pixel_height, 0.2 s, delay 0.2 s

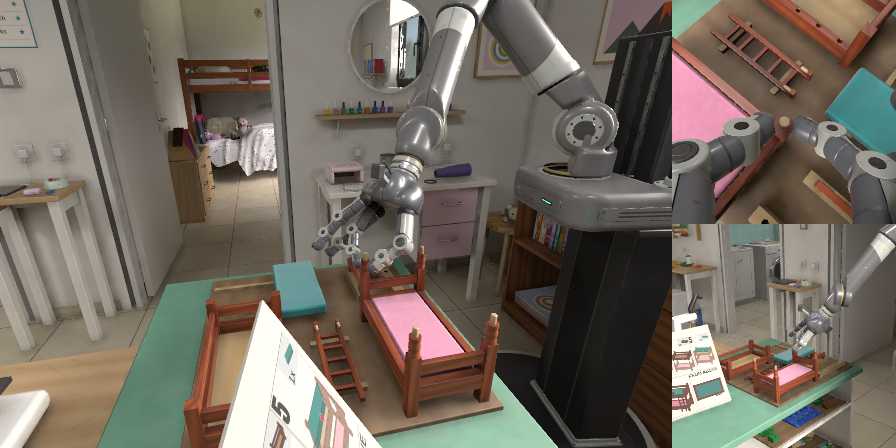R 51 302 599, -42 77 -49, -77 -1 64, 11, tips 0 -19 175, 30 94 176, 0 16 177, -30 105 172. Base. Camera 438, -1 36 93, 100 2 0

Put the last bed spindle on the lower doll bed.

R366259136500500500511t500493500i500507497m500507500r500505497
